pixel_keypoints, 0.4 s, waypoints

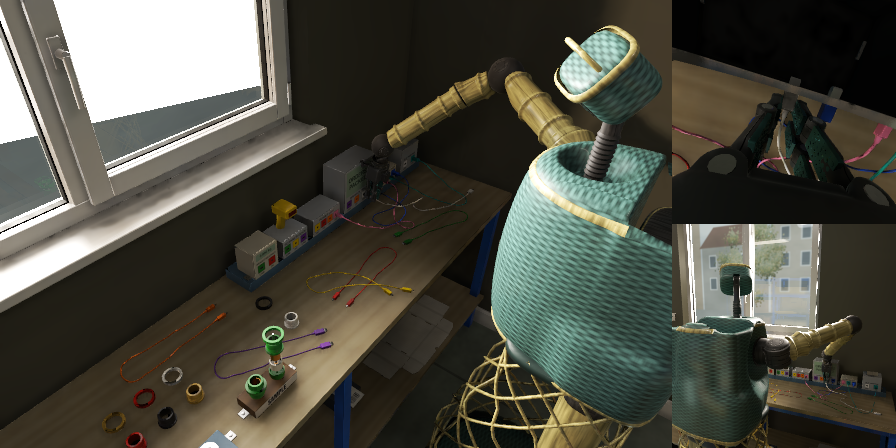R 147 -118 1977, -12 74 66, 61 -46 64, 16. Camera 1162, 1 -81 -59

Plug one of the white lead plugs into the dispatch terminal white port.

R540419500532459497539451502
